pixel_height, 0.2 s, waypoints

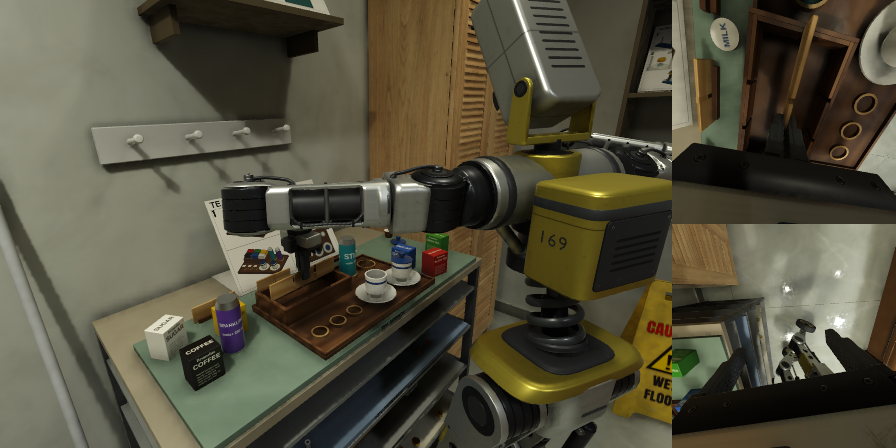R 638 304 962, 0 100 0, 81 0 -58, 110. L -100 401 809, 2 100 2, 71 0 -71, 4. Base. Camera 501, -1 31 95, 100 4 0

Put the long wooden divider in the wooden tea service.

R555211197 L303275096499500501499 B500500500
